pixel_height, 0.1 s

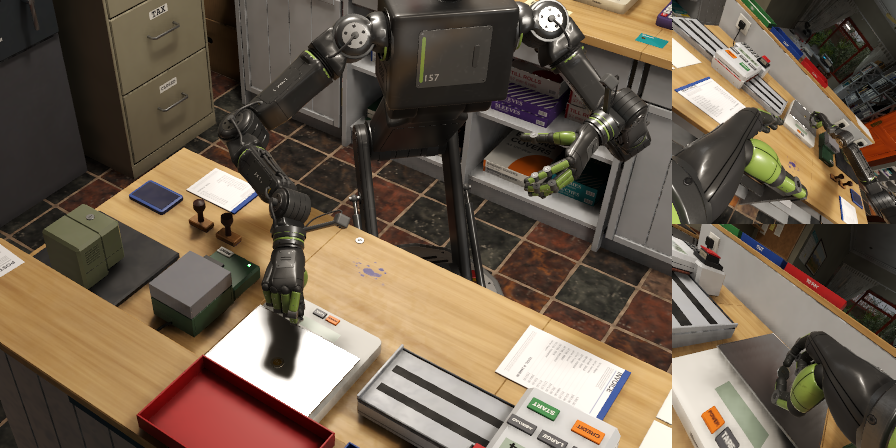R -67 1239 1168, 8 91 -40, -13 -39 -91, 9, tips 18 29 107, 18 62 108, 6 44 63, -10 43 55, -22 42 50. L 377 1044 1415, -95 29 11, 5 -21 98, 96, tips 15 12 123, 21 -106 124, 4 -106 125, -13 -107 122, -28 -104 102. Camera 1327, 0 65 76, 100 0 0

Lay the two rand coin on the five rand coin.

R285335085515507503491t500508496i502491495m500500500r500499500l500500500 L527159283500500500500
